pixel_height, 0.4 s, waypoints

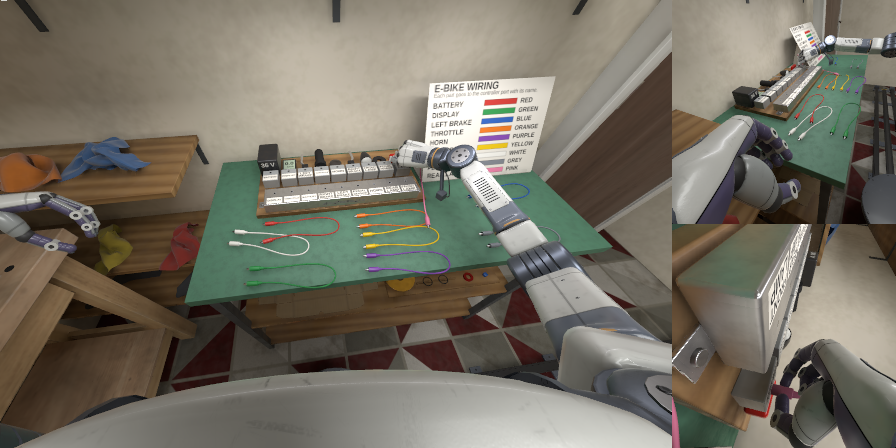R 227 472 663, -5 50 87, -99 -11 1, 2, tips 18 34 106, 20 57 109, 6 46 63, -10 43 56, -22 42 51. L -495 357 241, 50 84 -22, -61 15 -78, 24, tips 15 -28 124, 21 -66 125, 4 -66 125, -12 -67 122, -27 -69 109. Base. Camera 539, 0 79 61, 100 0 0

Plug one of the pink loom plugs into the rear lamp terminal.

R400156067500500500514t499491500i497511499m500498507r500498504l500499504 L077238183500499501499t500500500i500500499m500501500r500500500l500500500 B500500500
